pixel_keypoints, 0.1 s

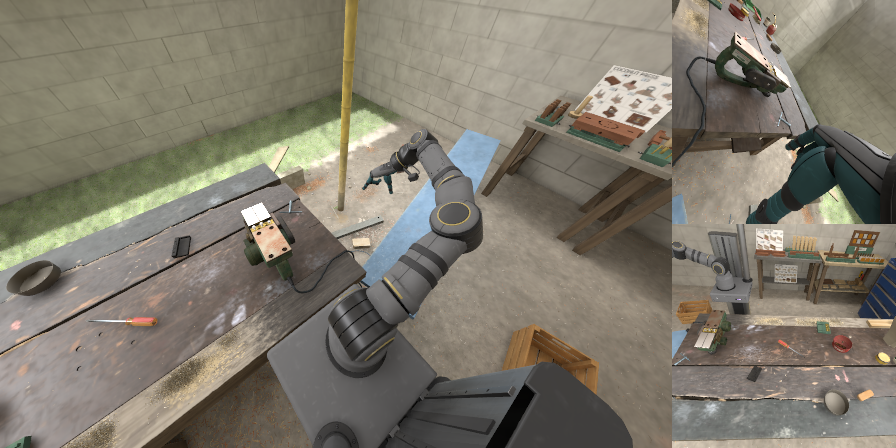R 148 -124 804, 0 62 78, -97 -17 15, 60, tips 13 -11 103, 13 87 104, 5 37 63. Base. Head -38 52. Camera 1559, 0 -62 -78

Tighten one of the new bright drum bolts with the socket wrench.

R540408506545451509526447506t500509501i500493501m500500500 B500500500 E500500
